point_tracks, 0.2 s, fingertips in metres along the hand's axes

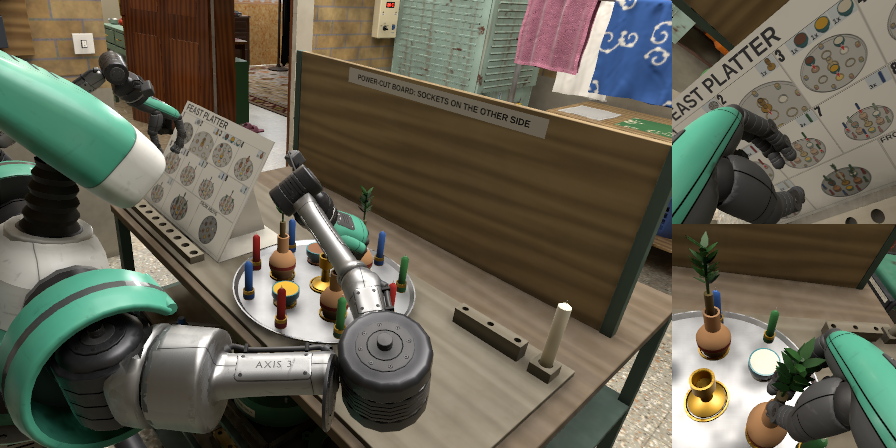R 3 60 933, -17 65 74, 96 -6 28, 5, tips 16 36 124, 24 54 125, 6 58 126, -10 41 61, -22 40 55. L -410 -183 1214, -8 89 44, -67 28 -69, 25, tips 15 -27 124, 23 -67 126, 7 -67 125, -10 -40 66, -22 -39 60. Base. Camera 620, 7 -89 -45
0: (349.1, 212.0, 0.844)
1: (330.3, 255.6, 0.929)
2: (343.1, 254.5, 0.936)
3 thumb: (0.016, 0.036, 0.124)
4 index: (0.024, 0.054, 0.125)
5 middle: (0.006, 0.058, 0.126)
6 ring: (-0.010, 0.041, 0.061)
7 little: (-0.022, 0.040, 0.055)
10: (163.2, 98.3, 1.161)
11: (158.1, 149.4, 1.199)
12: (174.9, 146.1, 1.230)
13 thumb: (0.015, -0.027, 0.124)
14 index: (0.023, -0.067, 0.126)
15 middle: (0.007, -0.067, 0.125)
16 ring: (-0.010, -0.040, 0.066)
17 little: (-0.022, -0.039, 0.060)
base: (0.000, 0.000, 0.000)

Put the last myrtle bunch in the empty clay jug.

0: (348.9, 214.8, 0.847)
1: (331.5, 257.9, 0.932)
2: (341.7, 257.0, 0.938)
3 thumb: (0.016, 0.041, 0.123)
5 middle: (0.006, 0.054, 0.124)
7 little: (-0.021, 0.040, 0.055)
10: (163.1, 98.2, 1.161)
11: (157.9, 149.3, 1.198)
12: (174.8, 146.0, 1.230)
14 index: (0.024, -0.067, 0.126)
15 middle: (0.007, -0.067, 0.126)
17 little: (-0.021, -0.039, 0.059)
